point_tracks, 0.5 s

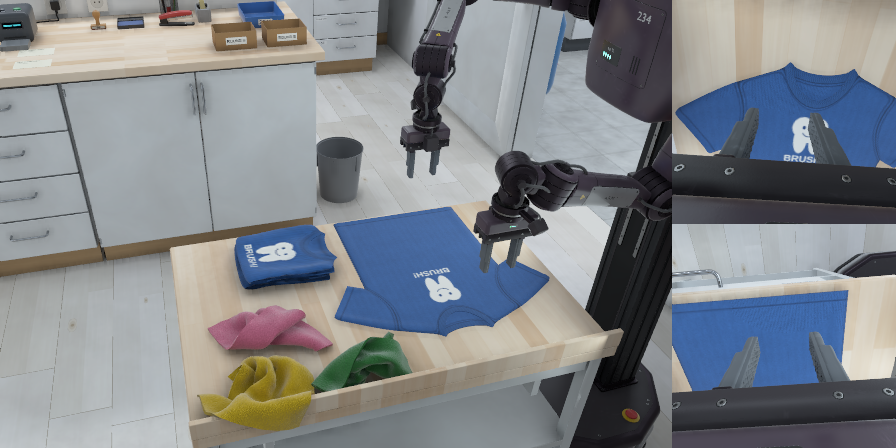R 216 -134 1566, -1 83 56, 96 -15 24, 50. L 328 79 1259, -2 83 56, -96 15 -25, 50. Base. Camera 1713, 2 -82 -56
0: (425.1, 126.4, 1.498)
1: (407.6, 171.8, 1.557)
2: (433.4, 168.2, 1.574)
10: (507.1, 212.5, 1.191)
11: (481.3, 265.0, 1.250)
12: (512.3, 259.2, 1.268)
base: (0.000, 0.000, 0.000)

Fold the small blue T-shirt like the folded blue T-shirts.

0: (425.4, 125.8, 1.500)
1: (407.9, 171.1, 1.559)
2: (433.7, 167.5, 1.576)
10: (507.5, 211.2, 1.193)
11: (481.7, 263.7, 1.251)
12: (512.7, 258.0, 1.269)
base: (0.005, 0.009, -0.028)
